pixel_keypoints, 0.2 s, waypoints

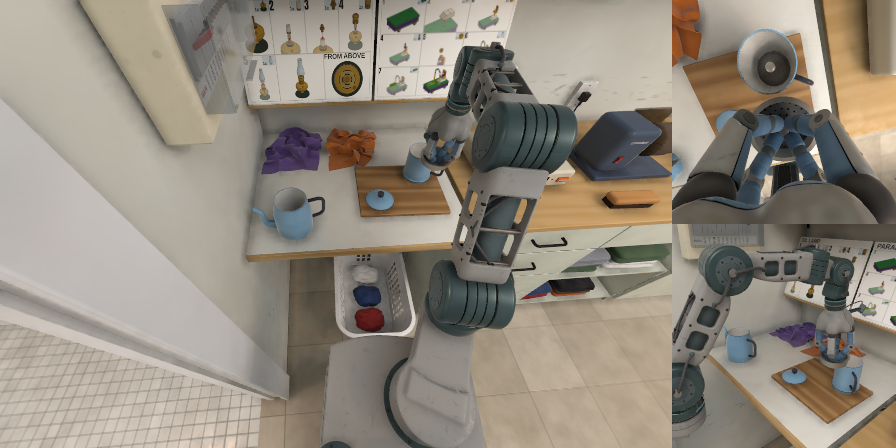R 300 -205 779, 2 50 87, 56 72 -42, 9, tips 0 -13 157, 13 0 157, 0 14 157, -14 0 157. Base. Camera 678, 0 -60 -80

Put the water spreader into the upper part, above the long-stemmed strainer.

R607339544592385535596391541t500509495i486500492m500485492r514500493 B500500500
